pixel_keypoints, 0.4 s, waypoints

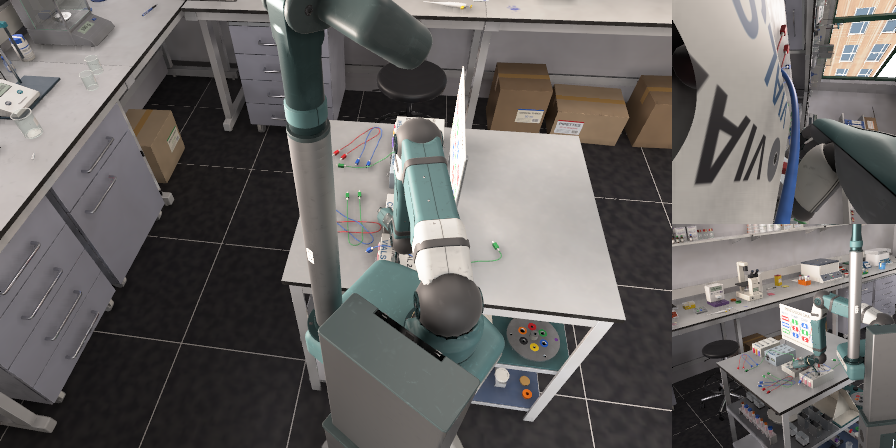R 198 -16 1484, 50 -4 86, -72 -56 40, 24, tips 17 20 108, 16 73 109, 6 44 76. Base. Camera 1173, -5 -65 -76

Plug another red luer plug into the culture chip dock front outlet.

R543493479566498480550482483t498490504i499509503m500500499 B500500500
